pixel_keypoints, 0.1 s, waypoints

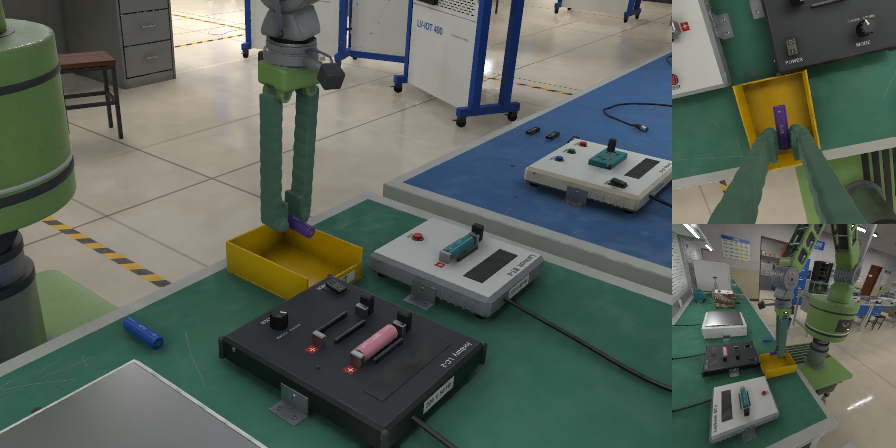R -71 -18 992, -6 87 49, -70 31 -65, 16. Camera 519, 3 -90 -44

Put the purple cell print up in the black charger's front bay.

R467382424479498431456504445
